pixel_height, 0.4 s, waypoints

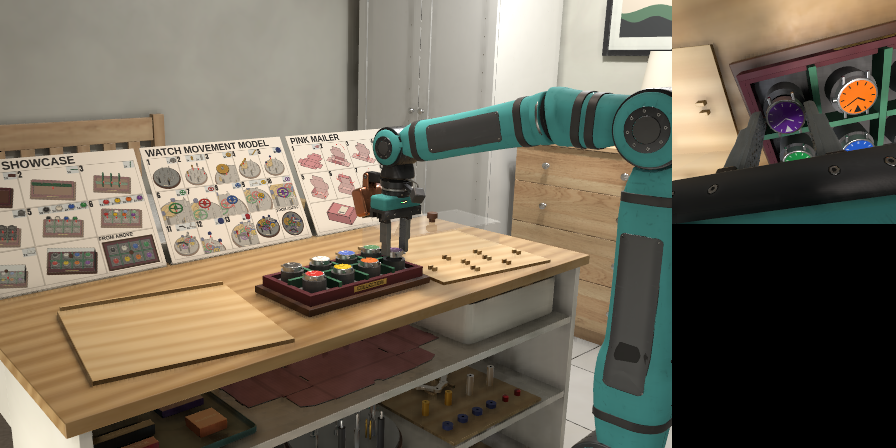R 131 405 1457, 0 100 0, -77 0 -64, 43. Base. Camera 485, 0 23 97, 100 -1 0

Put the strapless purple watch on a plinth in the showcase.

R394250072501499500497 B500500500
